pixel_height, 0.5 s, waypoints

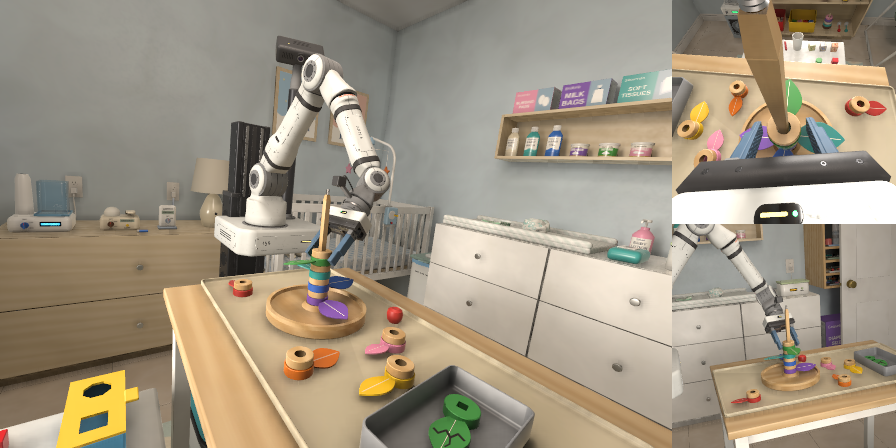R -13 176 654, -48 72 -50, -73 0 69, 62. Base. Camera 320, 2 16 99, 99 -10 0

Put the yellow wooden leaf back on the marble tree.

R341239178501499499500 B500500500
